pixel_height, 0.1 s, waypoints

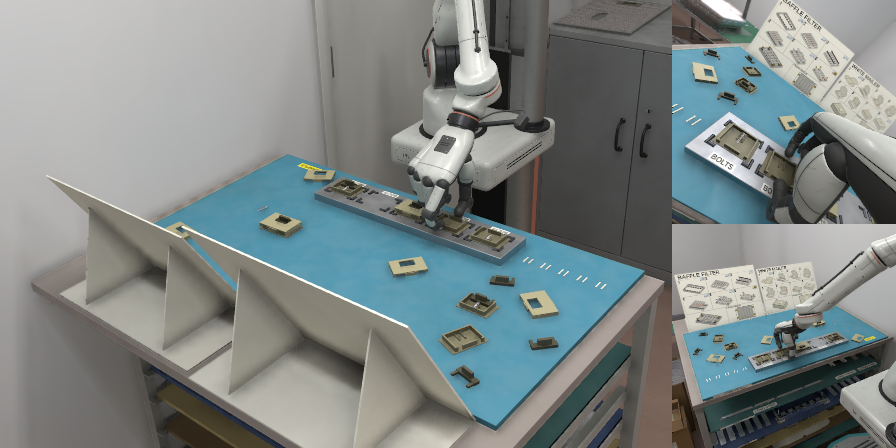R 168 871 1496, -1 100 -4, -66 -3 -75, 27, tips 24 33 155, 24 99 157, 9 64 89, -14 61 79, -31 59 72. Base. Camera 904, -4 50 87, 100 7 0

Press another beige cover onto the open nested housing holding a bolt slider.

R449216050500500500501t500499500i500501500m500499507r500499505l500498505 B500500500
